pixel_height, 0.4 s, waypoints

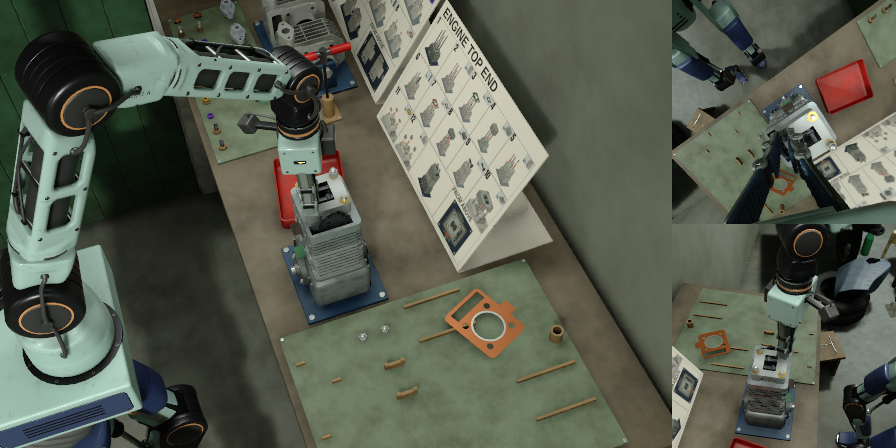R -122 1216 955, 0 100 0, 1 0 100, 12. Base. Camera 1469, -5 80 60, 100 7 0

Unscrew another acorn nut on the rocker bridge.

R309200254500457500515
